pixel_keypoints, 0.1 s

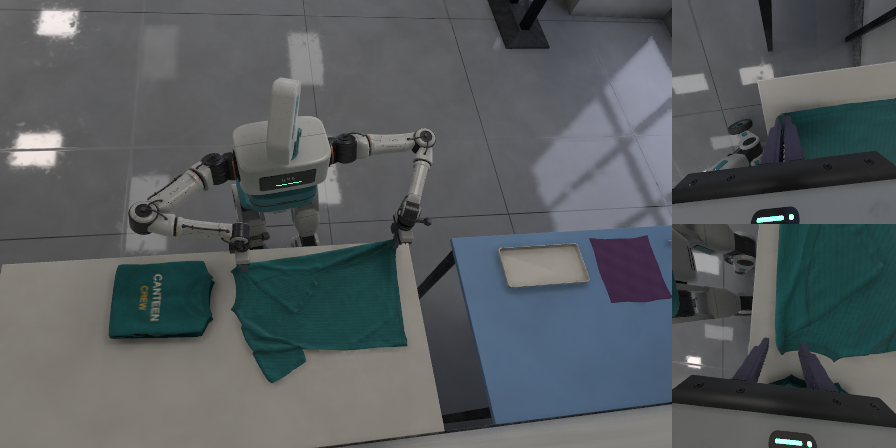R -349 142 1761, -12 43 90, 12 90 -41, 55. L 245 85 1916, -11 51 85, 14 86 -49, 3. Base. Camera 2587, 12 -43 -90

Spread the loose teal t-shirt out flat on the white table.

R406536500409540500409568500 L564510499558536498557524501
